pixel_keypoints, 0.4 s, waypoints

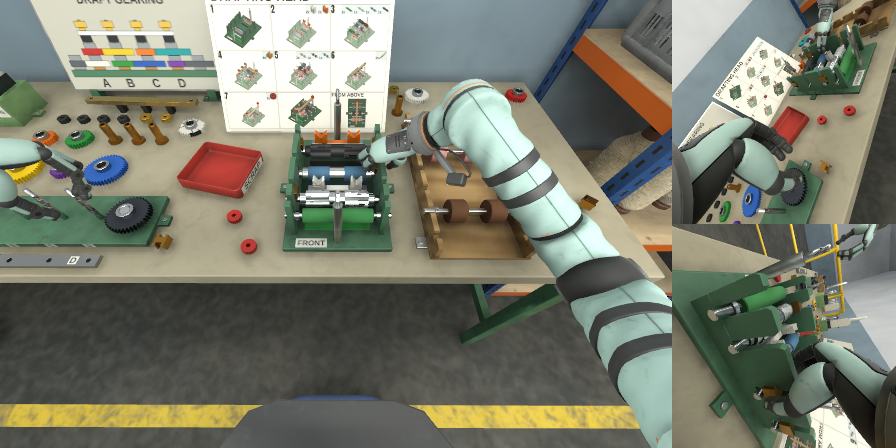R 87 -116 540, -1 11 99, -100 0 -1, 28, tips 12 19 105, 18 60 106, 4 59 106. L -347 -28 345, 0 57 82, -43 74 -51, 25, tips 12 -21 104, 18 -59 106, 3 -59 105. Base. Head 0 42. Camera 460, 0 -56 -83

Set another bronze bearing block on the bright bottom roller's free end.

R574320357571378387547375393t500501500i500499499m500500499 L132342500211487496247446503t500500500i500500500m500501500 E500499
